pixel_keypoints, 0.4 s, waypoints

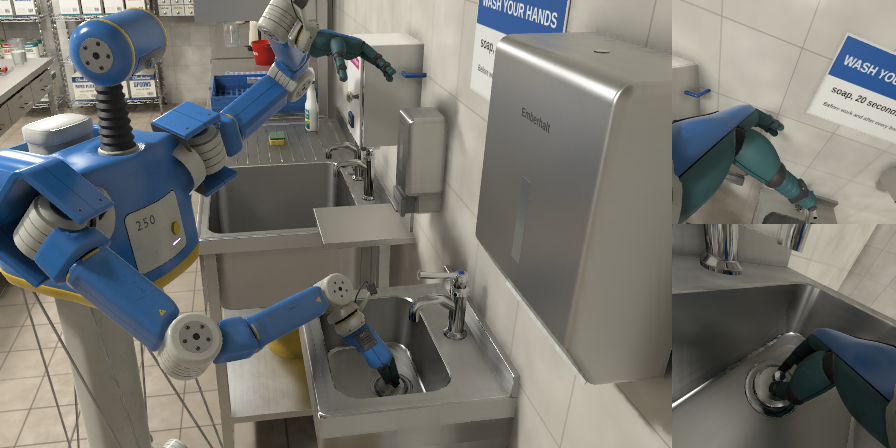R 115 326 1301, 34 76 55, 44 39 -81, 6, tips 15 32 124, 15 62 125, 7 45 63. L 62 -301 1241, 46 78 -43, -83 20 -53, 96, tips 15 12 123, 21 -106 124, 4 -106 125. Base. Camera 1734, 0 -90 -44

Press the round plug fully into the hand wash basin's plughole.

R536682505550733503555741507t502515495i503485495m500500500 L500219500504279500550273500 B500500500
